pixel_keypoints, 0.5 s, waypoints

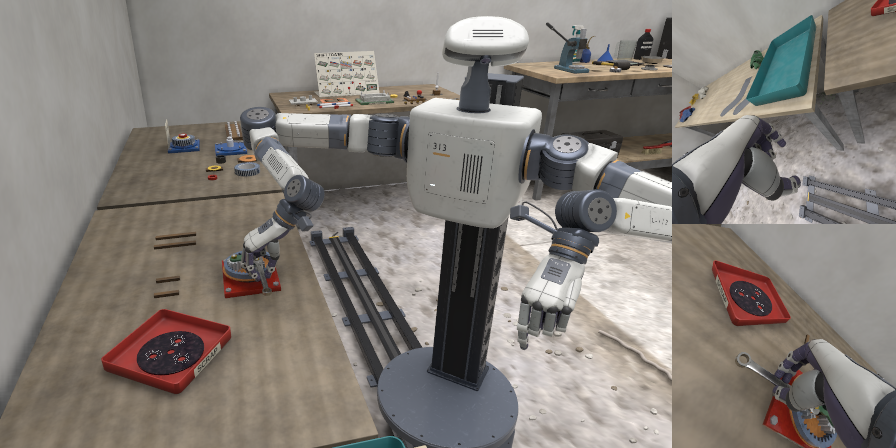R -176 119 1206, -4 89 46, -96 9 -25, 8, tips 15 35 125, 23 58 125, 7 59 125, -11 43 56, -22 42 51. L 334 185 859, 1 90 44, 66 -33 68, 32, tips 15 -14 124, 15 -79 126, 6 -43 74, -9 -40 66, -21 -39 60. Base. Camera 705, -1 -90 -44

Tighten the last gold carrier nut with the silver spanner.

R395507502404574497397570510t502518494i499492497m499490495r501499501l500500500 L707571499700648502688672498t500501500i500500500m500500500r500500500l500500500 B500500500
